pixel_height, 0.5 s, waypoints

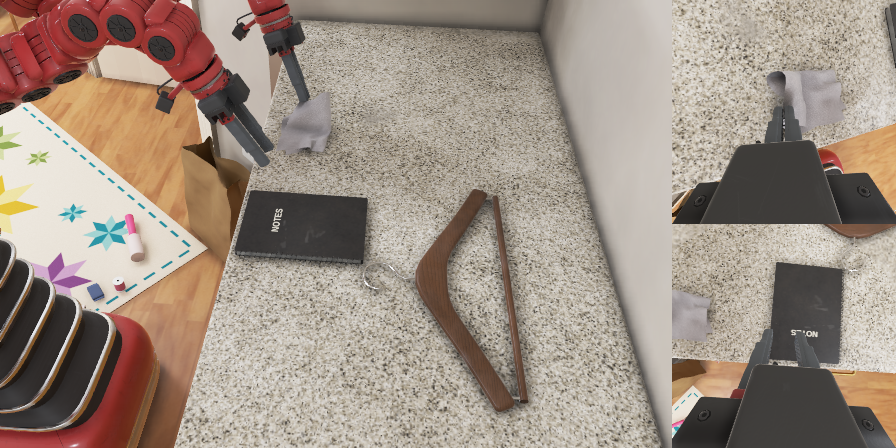R -109 637 809, 51 86 -5, -9 -1 -100, 28. L -56 700 1075, 34 90 -28, -24 -21 -95, 1. Camera 757, 1 70 71, 100 -1 0

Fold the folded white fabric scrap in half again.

R267122094501492504500 L303099035494501500501
